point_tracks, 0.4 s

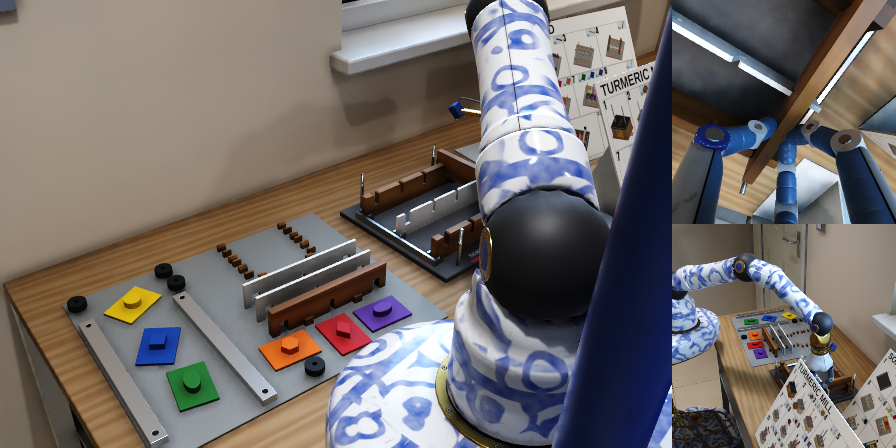R 292 -85 1225, -3 84 54, 76 -32 56, 6, tips 0 -15 145, 5 7 142, -5 7 142. Base. Camera 662, 1 -84 -54
0: (507.3, 114.7, 1.161)
1: (491.5, 178.1, 1.218)
2: (500.4, 174.1, 1.232)
3: (0.000, -0.015, 0.145)
4: (0.005, 0.007, 0.142)
5: (-0.005, 0.007, 0.142)
base: (0.000, 0.000, 0.000)

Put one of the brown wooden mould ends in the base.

0: (506.5, 120.1, 1.166)
1: (488.3, 184.1, 1.220)
2: (502.0, 177.8, 1.242)
3: (0.000, 0.011, 0.128)
4: (-0.018, -0.010, 0.120)
5: (0.017, -0.011, 0.120)
